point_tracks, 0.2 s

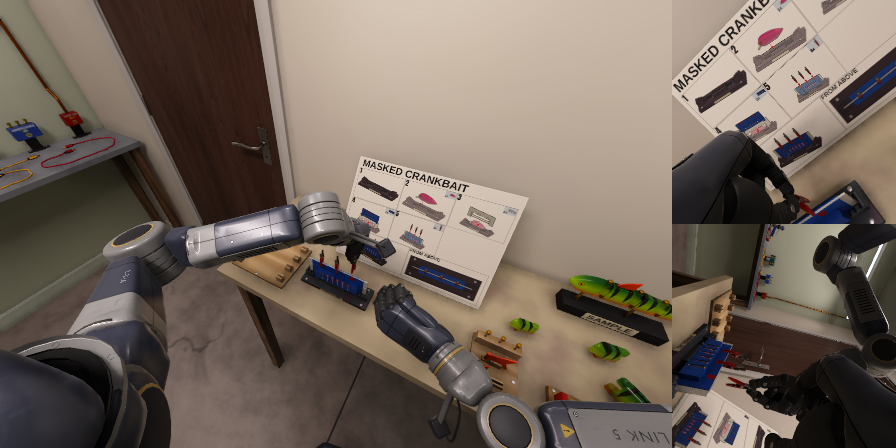R 115 138 497, 8 -42 91, -95 -31 -5, 12, tips 15 28 124, 15 66 125, 6 43 74, -10 40 66, -22 39 60. L 44 79 601, -2 72 69, -50 59 -63, 0, tips 16 -39 123, 16 -55 125, 7 -45 63, -10 -43 56, -22 -41 51. Base. Camera 612, 0 -74 -67
0: (403.4, 345.7, 0.389)
1: (401.2, 295.8, 0.498)
2: (386.0, 291.0, 0.497)
3: (0.015, 0.028, 0.124)
4: (0.015, 0.066, 0.125)
5: (0.006, 0.043, 0.074)
6: (-0.010, 0.040, 0.066)
7: (-0.022, 0.039, 0.060)
10: (357.7, 219.2, 0.518)
11: (351.6, 259.3, 0.595)
12: (355.4, 253.6, 0.607)
13: (0.016, -0.039, 0.123)
14: (0.016, -0.055, 0.125)
15: (0.007, -0.045, 0.063)
16: (-0.010, -0.043, 0.056)
17: (-0.022, -0.041, 0.051)
base: (0.000, 0.000, 0.000)

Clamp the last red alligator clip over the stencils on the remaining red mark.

0: (403.3, 345.7, 0.389)
1: (401.0, 295.8, 0.498)
2: (386.0, 291.0, 0.496)
4: (0.015, 0.065, 0.125)
5: (0.006, 0.043, 0.075)
7: (-0.021, 0.039, 0.059)
10: (357.3, 221.8, 0.519)
11: (351.2, 260.8, 0.597)
12: (355.0, 255.0, 0.610)
13: (0.019, -0.057, 0.116)
14: (0.020, -0.036, 0.116)
17: (-0.021, -0.041, 0.051)
